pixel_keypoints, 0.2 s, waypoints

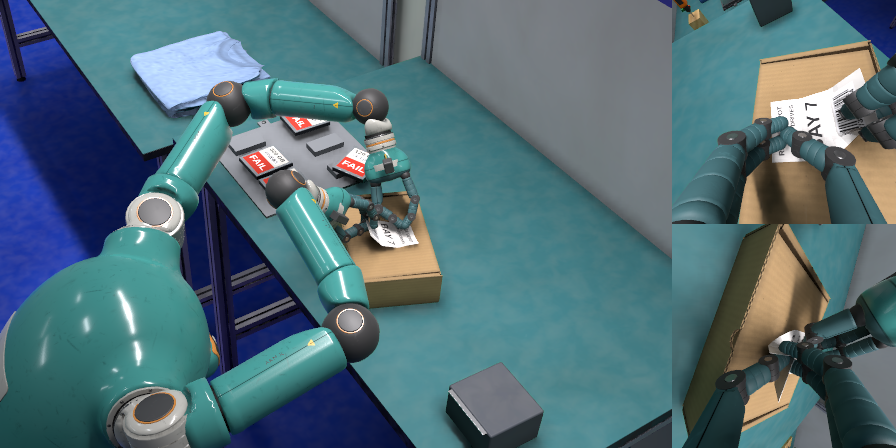R 57 3 1814, 62 26 74, 52 -85 -13, 0, tips 0 -2 144, 12 3 145, -12 9 146. L 131 -4 1842, 27 96 7, -96 27 8, 0, tips 0 5 144, 12 -3 146, -12 -4 145. Base. Camera 1327, 2 -74 -67

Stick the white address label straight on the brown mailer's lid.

R491476500527507500532494500t500495500i500505499m500503499 L550412503560502503570498503t500500499i500502499m500500501 B500500500
